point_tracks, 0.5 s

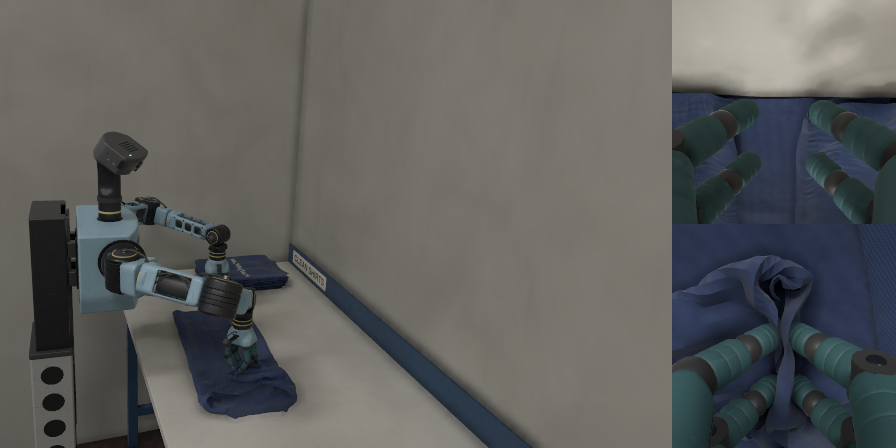R -286 427 1779, -8 96 27, -92 -18 36, 0, tips 18 -8 132, 19 8 132, -19 8 133, -19 -8 133. L -438 250 2165, -9 96 27, 92 -2 38, 28, tips 18 22 131, 19 -22 131, -19 -22 131, -19 22 131. Base. Camera 1750, 9 -96 -27
0: (241.0, 329.1, 1.747)
1: (242.4, 366.3, 1.776)
2: (236.7, 364.5, 1.783)
3: (0.018, -0.008, 0.132)
4: (0.019, 0.008, 0.132)
5: (-0.019, 0.008, 0.133)
6: (-0.019, -0.008, 0.133)
10: (216.2, 260.7, 2.133)
11: (221.7, 291.2, 2.175)
12: (208.5, 292.0, 2.156)
13: (0.018, 0.022, 0.131)
14: (0.019, -0.022, 0.131)
15: (-0.019, -0.022, 0.131)
16: (-0.019, 0.022, 0.131)
base: (0.000, 0.000, 0.000)

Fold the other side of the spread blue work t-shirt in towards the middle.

0: (235.3, 326.2, 1.727)
1: (237.0, 363.8, 1.757)
2: (230.7, 362.3, 1.762)
3: (0.018, 0.012, 0.121)
4: (0.019, -0.022, 0.115)
5: (-0.019, -0.022, 0.115)
6: (-0.019, 0.022, 0.114)
10: (216.2, 260.7, 2.132)
11: (221.8, 291.1, 2.175)
12: (208.4, 292.1, 2.156)
14: (0.019, -0.023, 0.131)
16: (-0.019, 0.023, 0.131)
